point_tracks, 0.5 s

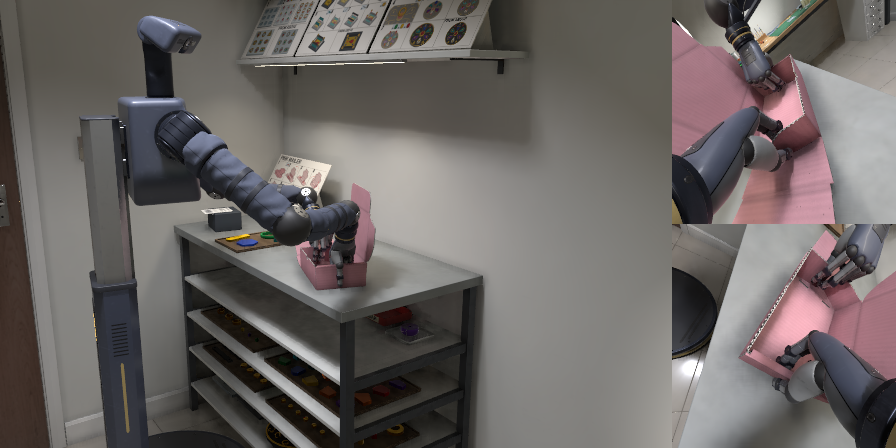R 9 170 1821, 7 100 -4, -20 5 98, 4, tips 16 31 124, 25 49 124, 8 51 122, -10 44 57, -22 42 51. L -63 108 2028, 2 100 6, -44 -5 90, 0, tips 14 -41 124, 25 -54 125, 6 -53 125, -10 -44 56, -22 -41 50. Base. Camera 1457, 0 -97 -23
0: (335.1, 240.0, 1.826)
1: (338.8, 281.0, 1.809)
2: (337.1, 280.6, 1.833)
3: (0.016, 0.031, 0.124)
4: (0.025, 0.049, 0.124)
5: (0.008, 0.051, 0.122)
6: (-0.010, 0.044, 0.057)
7: (-0.022, 0.042, 0.051)
10: (314.9, 219.5, 2.021)
11: (314.4, 255.8, 2.037)
12: (316.9, 256.4, 2.019)
13: (0.014, -0.041, 0.124)
14: (0.025, -0.054, 0.125)
15: (0.006, -0.053, 0.125)
16: (-0.010, -0.044, 0.056)
17: (-0.022, -0.041, 0.050)
base: (0.000, 0.000, 0.000)

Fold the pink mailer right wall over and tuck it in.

0: (335.4, 243.4, 1.826)
1: (338.9, 284.3, 1.810)
2: (337.4, 284.1, 1.829)
3: (0.016, 0.035, 0.123)
4: (0.024, 0.048, 0.123)
5: (0.007, 0.050, 0.122)
6: (-0.010, 0.043, 0.056)
7: (-0.021, 0.041, 0.051)
10: (316.1, 223.0, 2.012)
11: (314.6, 259.5, 2.028)
12: (317.2, 260.1, 2.009)
13: (0.018, -0.060, 0.117)
14: (0.021, -0.043, 0.122)
15: (0.005, -0.044, 0.121)
16: (-0.010, -0.043, 0.055)
17: (-0.021, -0.041, 0.051)
